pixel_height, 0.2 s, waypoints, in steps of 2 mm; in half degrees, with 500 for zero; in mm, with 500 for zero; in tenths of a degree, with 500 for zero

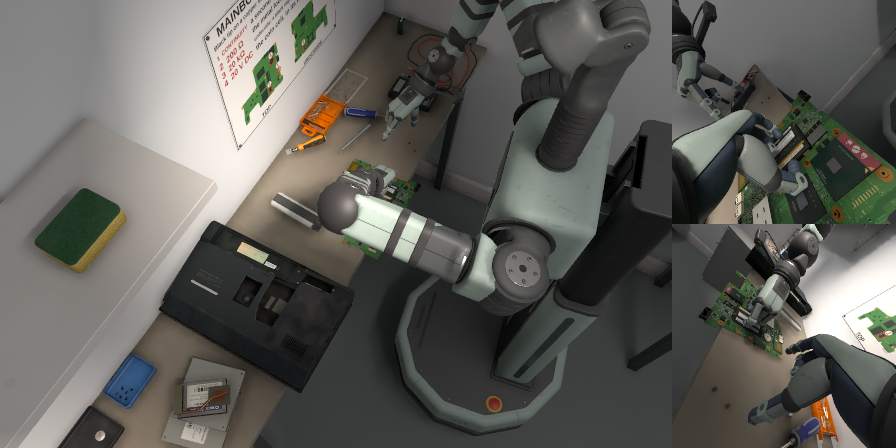R 119 1151 908, -14 98 -11, -80 -18 -57, 60, tips 12 -10 103, 13 89 104, 5 36 62, -9 34 56. L 81 1217 764, 3 100 4, -49 6 -87, 23, tips 14 -15 91, 14 -63 91, 5 -37 58, -9 -35 52. Base. Camera 1971, -3 87 49, 100 4 0

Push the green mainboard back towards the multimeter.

R398130410500500500501t500500501m500499499r500500499 L385192376500501500485t500496500i500503499m500500500r500500500 B500500500
